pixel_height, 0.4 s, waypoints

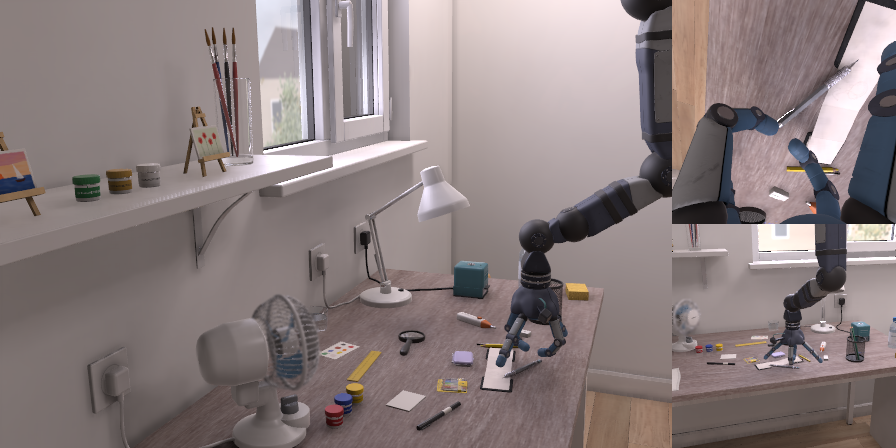R 398 571 1341, 0 100 0, -65 0 76, 22, tips 0 -19 132, 115 0 129, 0 18 132, -115 0 129. Base. Camera 599, -1 20 98, 100 3 0

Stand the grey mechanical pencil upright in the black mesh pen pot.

R532365001500500500501t500500500i500500500m500500500r500500500 B500500500
